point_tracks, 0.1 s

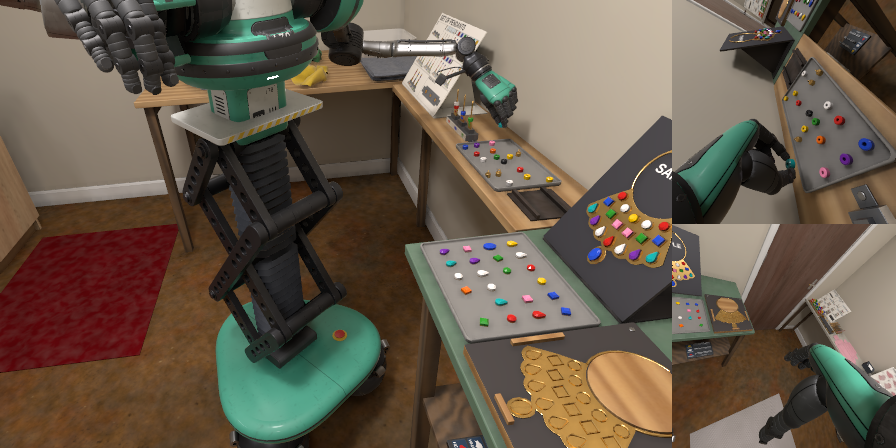R -193 -150 414, 4 83 55, 73 35 -59, 96, tips 15 -12 123, 21 106 124, 4 106 125, -13 107 122, -28 104 102. L 462 -285 1225, 46 69 55, -29 -47 83, 4, tips 15 -32 125, 16 -59 126, 7 -43 70, -10 -41 62, -22 -39 56. Base. Camera 1334, -4 -84 -55
0: (85.3, -92.9, 0.348)
1: (104.8, 55.6, 0.448)
2: (160.9, 72.9, 0.380)
3: (0.015, -0.012, 0.123)
4: (0.021, 0.106, 0.124)
5: (0.004, 0.106, 0.125)
6: (-0.013, 0.107, 0.122)
7: (-0.028, 0.104, 0.102)
10: (489.1, 83.5, 1.158)
11: (497.9, 119.7, 1.235)
12: (503.1, 122.2, 1.215)
13: (0.015, -0.032, 0.125)
14: (0.016, -0.059, 0.126)
15: (0.007, -0.043, 0.070)
16: (-0.010, -0.041, 0.062)
17: (-0.022, -0.039, 0.056)
base: (0.000, 0.000, 0.000)

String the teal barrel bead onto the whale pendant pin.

0: (85.0, -92.9, 0.348)
1: (104.6, 55.6, 0.449)
2: (160.6, 72.9, 0.380)
10: (481.9, 67.8, 1.164)
11: (491.0, 104.9, 1.240)
12: (495.3, 106.7, 1.224)
13: (0.015, -0.038, 0.123)
14: (0.016, -0.055, 0.124)
17: (-0.021, -0.039, 0.056)
